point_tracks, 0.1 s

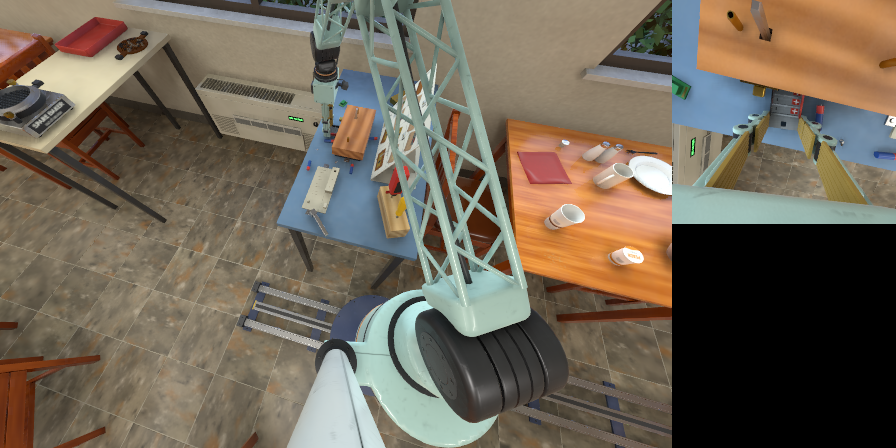R -36 -462 1066, 1 43 91, -18 89 -42, 57. Base. Camera 792, 0 -43 -90
0: (326.3, 103.0, 0.957)
1: (328.9, 120.3, 1.082)
2: (325.8, 131.8, 1.050)
base: (0.000, 0.000, 0.000)

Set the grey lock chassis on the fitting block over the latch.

0: (326.3, 102.9, 0.957)
1: (328.7, 120.9, 1.080)
2: (326.0, 131.1, 1.051)
